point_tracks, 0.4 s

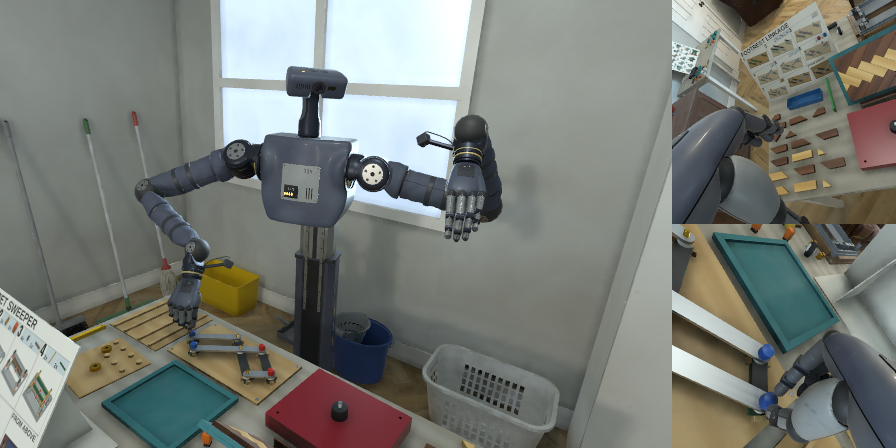R -422 297 1149, -7 95 30, -5 30 -95, 3, tips 15 33 125, 16 57 126, 6 44 74, -10 40 66, -21 39 59. L 249 4 852, -6 95 30, 27 -28 92, 96, tips 15 12 123, 21 -106 124, 4 -106 125, -13 -107 122, -28 -104 102. Base. Camera 718, 6 -95 -30
0: (188.2, 288.0, 1.112)
1: (191.7, 323.1, 1.160)
2: (188.5, 327.3, 1.138)
3: (0.015, 0.033, 0.125)
4: (0.016, 0.057, 0.126)
5: (0.006, 0.044, 0.074)
6: (-0.010, 0.040, 0.066)
7: (-0.021, 0.039, 0.059)
10: (458.9, 169.6, 0.816)
11: (450.2, 217.6, 0.906)
12: (450.4, 232.9, 0.799)
13: (0.015, 0.012, 0.123)
14: (0.021, -0.106, 0.124)
15: (0.004, -0.106, 0.125)
16: (-0.013, -0.107, 0.122)
17: (-0.028, -0.104, 0.102)
base: (0.000, 0.000, 0.000)

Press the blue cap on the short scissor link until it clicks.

0: (188.3, 289.5, 1.114)
1: (191.5, 324.7, 1.159)
2: (188.8, 328.5, 1.140)
3: (0.015, 0.037, 0.124)
5: (0.006, 0.044, 0.075)
6: (-0.009, 0.040, 0.066)
7: (-0.021, 0.040, 0.059)
10: (459.0, 169.7, 0.816)
11: (450.2, 217.7, 0.906)
12: (450.4, 232.9, 0.799)
